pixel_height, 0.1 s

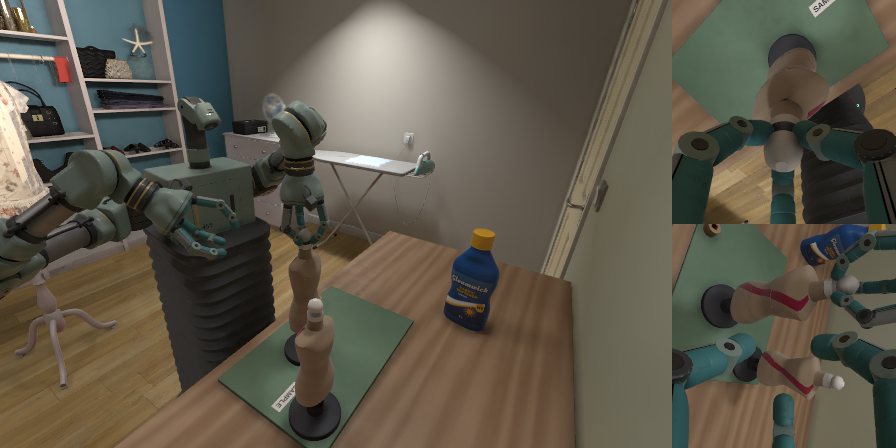R -222 295 585, 77 60 19, 57 -52 -64, 53, tips 0 -32 147, 27 16 146, -34 19 146. L -60 312 629, 5 100 3, -68 5 -73, 18, tips 0 16 145, 14 -9 145, -15 -10 145. Base. Camera 647, 1 40 92, 100 -3 0

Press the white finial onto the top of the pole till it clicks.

R224238351500500500501t500499500i500500500m500500500 L305244318502501501504t500473483i465522470m534521472 B500500500
